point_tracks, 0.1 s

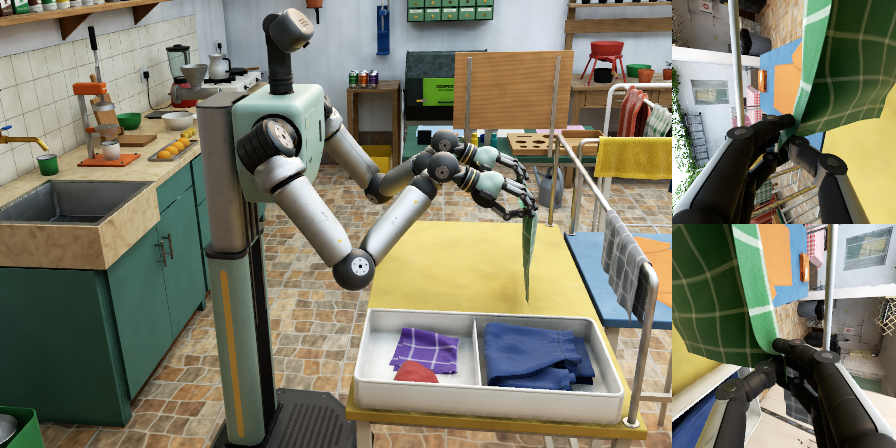R 472 -37 1581, 90 44 0, 40 -82 -41, 0, tips 0 -8 145, 23 -3 144, 0 8 149, -23 -4 145. L 513 -124 1797, 90 44 0, -40 82 42, 0, tips 0 4 145, 23 2 145, 0 -11 150, -23 3 145. Base. Camera 869, -4 -93 -37
0: (483.6, 186.5, 1.581)
1: (525.5, 211.2, 1.585)
2: (529.8, 204.4, 1.577)
3: (0.000, -0.008, 0.145)
4: (0.023, -0.003, 0.144)
5: (0.000, 0.008, 0.149)
6: (-0.023, -0.004, 0.145)
10: (480.3, 159.6, 1.797)
11: (517.1, 181.5, 1.801)
12: (520.8, 175.4, 1.793)
13: (0.000, 0.004, 0.145)
14: (0.023, 0.002, 0.145)
15: (0.000, -0.011, 0.150)
16: (-0.023, 0.003, 0.145)
base: (0.000, 0.000, 0.000)

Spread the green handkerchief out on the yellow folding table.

0: (477.7, 192.2, 1.589)
1: (518.8, 217.7, 1.594)
2: (523.1, 211.0, 1.586)
3: (0.000, 0.001, 0.140)
4: (0.023, -0.003, 0.145)
5: (0.000, -0.004, 0.144)
10: (475.2, 164.7, 1.805)
11: (511.3, 187.1, 1.811)
12: (515.1, 181.1, 1.802)
13: (0.000, -0.005, 0.141)
15: (0.000, 0.002, 0.145)
16: (-0.023, 0.004, 0.145)
